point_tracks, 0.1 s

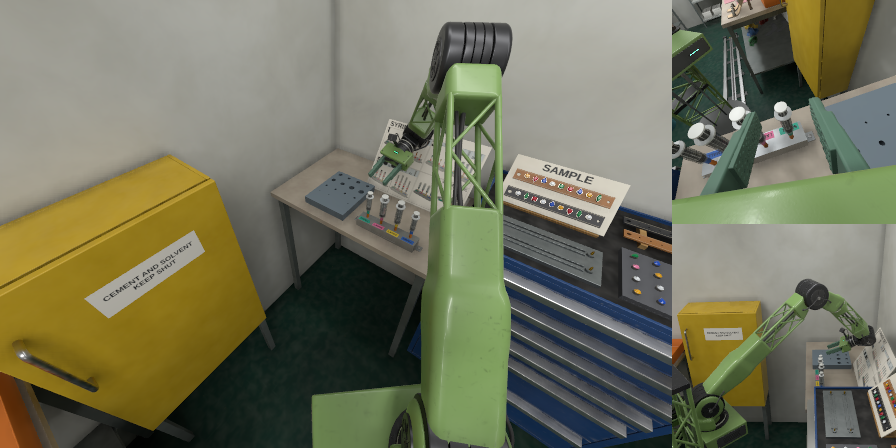R 147 -161 962, -66 74 -13, -69 -53 49, 55. Base. Head -5 44. Camera 741, 0 -72 -69
0: (397.1, 154.3, 0.978)
1: (384.3, 182.8, 0.944)
2: (368.2, 173.5, 0.981)
base: (0.000, 0.000, 0.000)
head: (-0.090, 0.768)

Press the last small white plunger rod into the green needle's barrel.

0: (396.9, 142.1, 0.978)
1: (395.2, 176.1, 0.948)
2: (367.4, 164.9, 0.996)
